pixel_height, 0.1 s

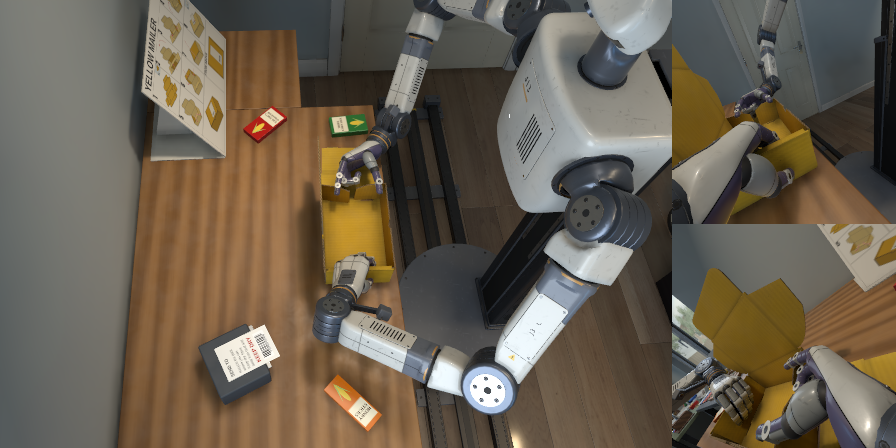R 111 1181 731, 5 13 -99, -100 0 -5, 60, tips 20 -4 124, 17 97 126, 6 44 73, -10 40 65, -22 39 58. L 138 1222 521, 39 88 27, -5 31 -95, 11, tips 15 -39 123, 21 -66 125, 4 -65 124, -13 -63 121, -27 -64 109. Camera 1256, 4 88 47, 100 -5 0

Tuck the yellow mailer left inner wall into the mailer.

R357190071500500500498t495501500i498498500m500500499r500500500l501500499 L369276034500500500489t503468483i499519494m500506498r500502500l500500500
